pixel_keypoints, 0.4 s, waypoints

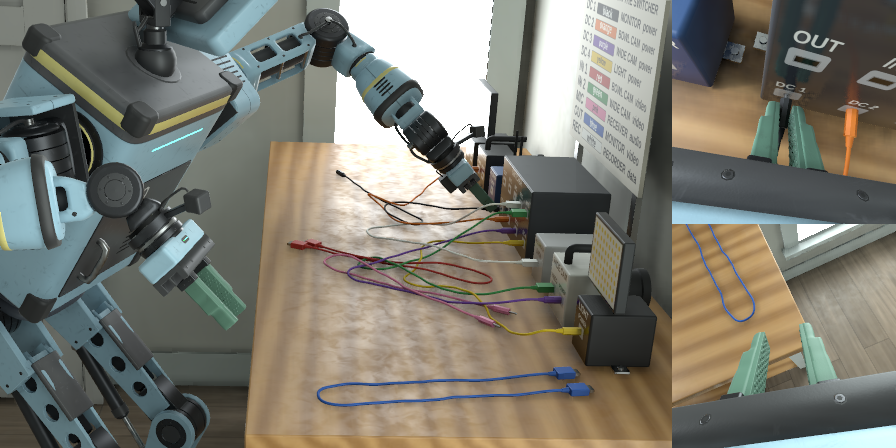R -134 112 1265, 67 73 13, -18 32 -93, 30. L 322 -41 2093, 67 70 26, 5 31 -95, 11. Base. Camera 679, 4 -94 -33

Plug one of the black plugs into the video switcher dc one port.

R329526500 L618409500656471503653467498 B500500500
